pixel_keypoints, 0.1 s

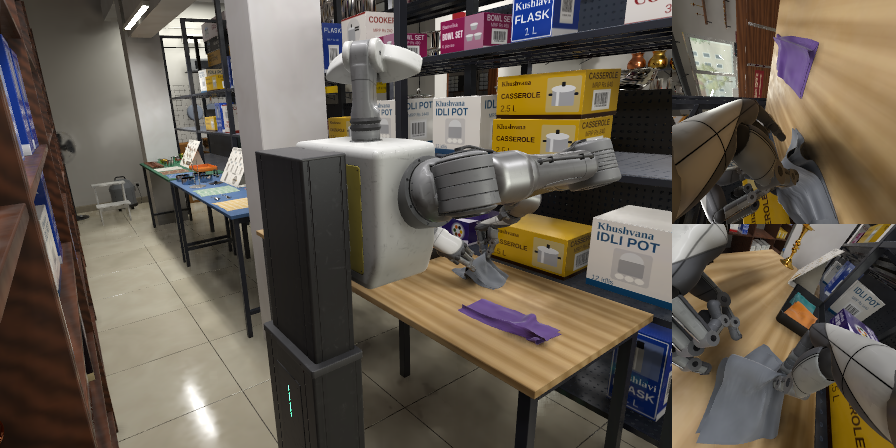R 495 99 1411, 0 96 27, -51 -23 83, 0, tips 17 40 135, 18 55 136, 7 48 68, -11 47 60. L 408 132 1360, 63 55 55, -53 -21 82, 33, tips 13 -17 134, 16 -84 136, 7 -47 80, -11 -43 71. Base. Camera 597, -6 -96 -28

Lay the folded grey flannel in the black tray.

R650491500t502522492i504478491m500500500r500500500 L612536509623561506634568512t500500500i500501500m500500500r500500499 B500500500
